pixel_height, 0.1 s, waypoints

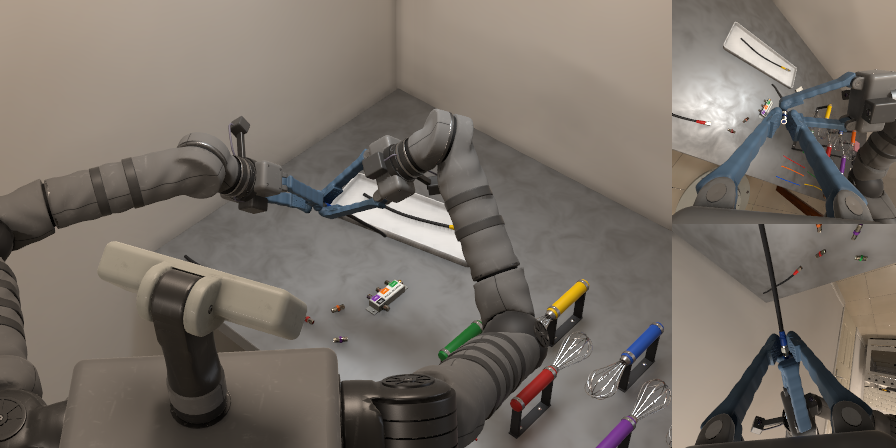R -63 1254 1398, -77 63 12, 17 39 -91, 10. L -91 1232 1385, 62 67 40, 78 -50 -37, 8. Camera 1515, -3 68 73, 100 4 0

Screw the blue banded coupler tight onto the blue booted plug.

R327203261500501500490 L309200283550554532492
